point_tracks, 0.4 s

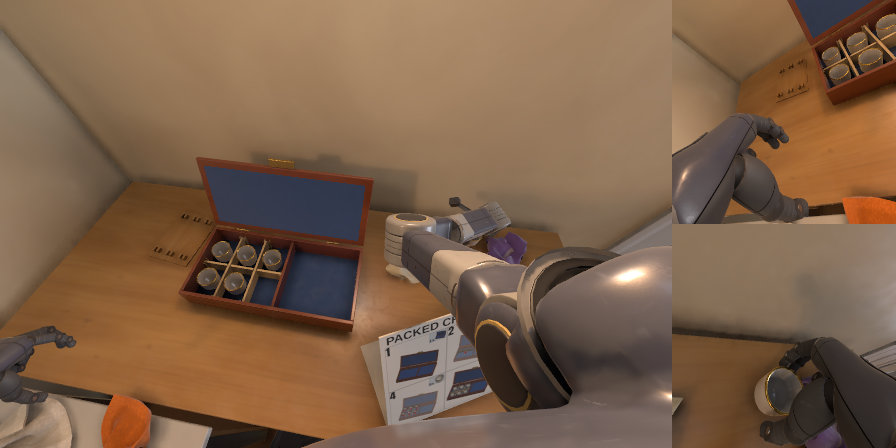R 458 37 880, 0 60 80, 70 -57 43, 70, tips 15 5 124, 24 89 126, 6 89 125, -10 41 66, -21 39 60. L -529 269 487, 0 60 80, 13 79 -59, 72, tips 15 -3 124, 24 -90 126, 7 -91 125, -10 -40 66, -21 -39 59. Base. Head -19 53. Camera 1553, 0 -60 -80
0: (487.8, 211.5, 0.784)
1: (464.6, 242.1, 0.861)
2: (477.2, 226.4, 0.899)
3: (0.015, 0.005, 0.124)
4: (0.024, 0.089, 0.126)
5: (0.006, 0.089, 0.125)
6: (-0.010, 0.041, 0.066)
7: (-0.021, 0.039, 0.060)
10: (-18.5, 354.7, 0.391)
11: (37.4, 396.9, 0.459)
12: (63.3, 341.0, 0.514)
13: (0.015, -0.003, 0.124)
14: (0.024, -0.090, 0.126)
15: (0.007, -0.091, 0.125)
16: (-0.010, -0.040, 0.066)
17: (-0.021, -0.039, 0.059)
base: (0.000, 0.000, 0.000)
head: (-0.330, 0.927)

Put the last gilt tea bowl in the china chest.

0: (487.8, 211.5, 0.784)
1: (465.4, 241.1, 0.863)
2: (476.5, 227.3, 0.897)
3: (0.015, 0.010, 0.124)
4: (0.024, 0.083, 0.126)
5: (0.006, 0.082, 0.125)
6: (-0.010, 0.041, 0.065)
10: (-18.5, 354.7, 0.391)
11: (37.5, 396.9, 0.459)
12: (63.3, 341.1, 0.514)
14: (0.024, -0.089, 0.125)
15: (0.006, -0.091, 0.125)
